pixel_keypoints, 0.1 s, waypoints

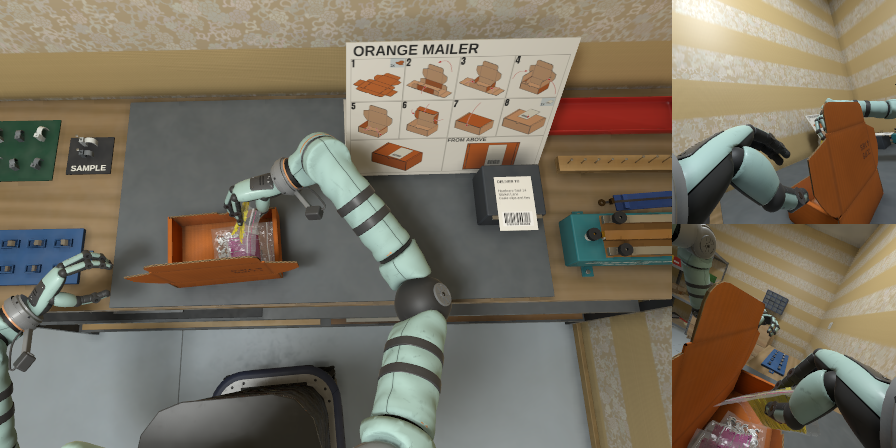R -174 -9 878, -36 60 71, -93 -17 -33, 4, tips 13 24 104, 18 38 104, 4 43 105. L -404 97 839, 79 -4 62, -19 93 31, 42, tips 13 -12 104, 18 -66 105, 3 -67 105. Base. Camera 1808, 0 -28 -96

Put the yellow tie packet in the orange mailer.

R408432514396499508386497510t500501501i500500500m500500500 L188593499268603499271559501t500499500i500500500m500500500 B500500500
